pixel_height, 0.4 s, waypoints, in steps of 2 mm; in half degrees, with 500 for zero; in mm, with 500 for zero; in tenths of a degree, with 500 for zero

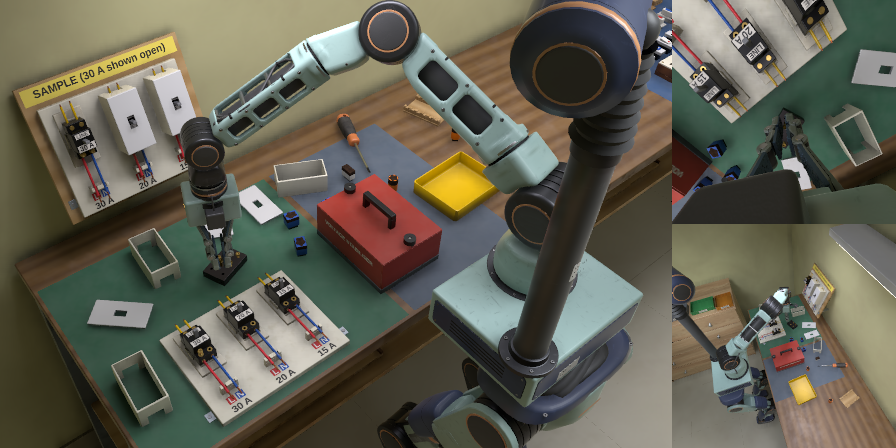R -214 1044 935, 0 100 0, -96 0 -27, 7. Base. Camera 1920, 0 71 70, 100 -1 0

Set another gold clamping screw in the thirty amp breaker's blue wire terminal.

R213255468500487500493 B500500500
